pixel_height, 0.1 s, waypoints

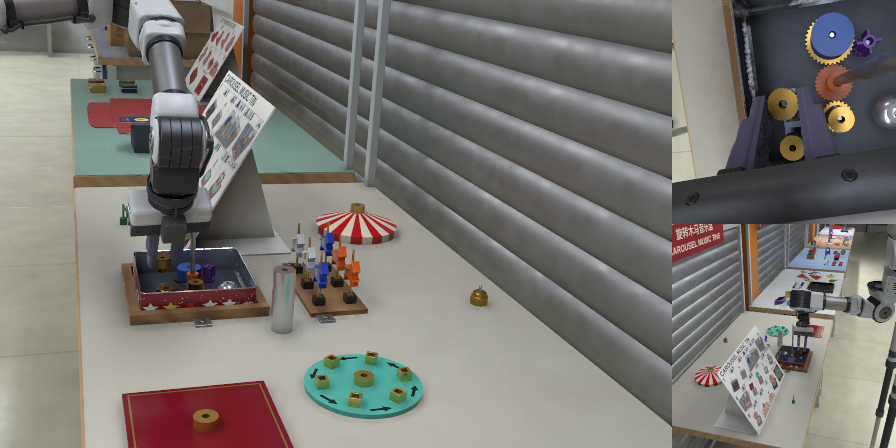R -227 440 1118, -17 89 42, 92 0 38, 22. Base. Camera 509, 2 31 95, 100 -7 0

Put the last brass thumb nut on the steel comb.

R163262061500499500478 B500500500
